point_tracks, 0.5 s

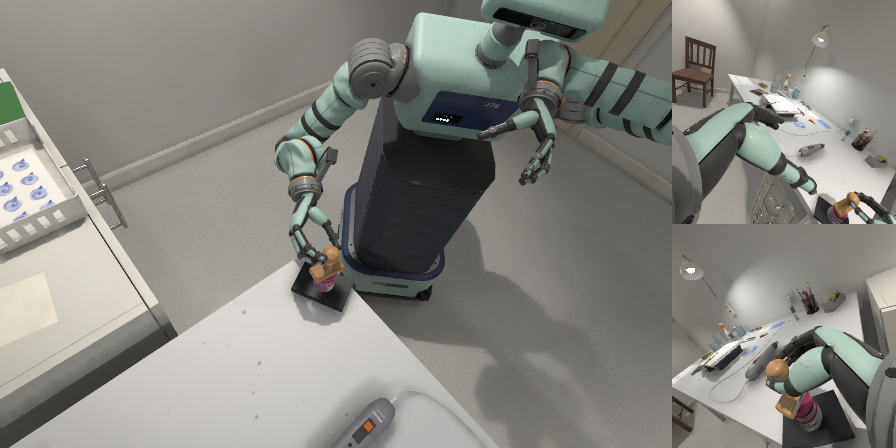R -13 48 685, 65 75 -10, -68 53 -50, 23, tips 12 22 104, 18 58 105, 3 58 105. L 268 -110 617, -83 56 -1, -50 -73 47, 81, tips 13 10 103, 18 -89 104, 3 -89 105. Camera 719, 13 -57 -81
0: (284.2, 199.6, 0.697)
1: (336.1, 243.2, 0.696)
2: (319.1, 257.1, 0.675)
3: (0.012, 0.022, 0.104)
4: (0.018, 0.058, 0.105)
5: (0.003, 0.058, 0.105)
10: (565.5, 111.9, 0.618)
11: (481.9, 134.1, 0.640)
12: (526.2, 175.2, 0.593)
13: (0.013, 0.010, 0.103)
14: (0.018, -0.089, 0.104)
15: (0.003, -0.089, 0.105)

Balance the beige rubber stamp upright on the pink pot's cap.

0: (284.4, 200.1, 0.698)
1: (333.4, 246.0, 0.693)
2: (322.2, 255.1, 0.679)
3: (0.013, 0.038, 0.099)
4: (0.018, 0.048, 0.102)
5: (0.004, 0.052, 0.103)
10: (565.5, 111.9, 0.618)
11: (482.0, 134.0, 0.640)
12: (526.2, 175.1, 0.593)
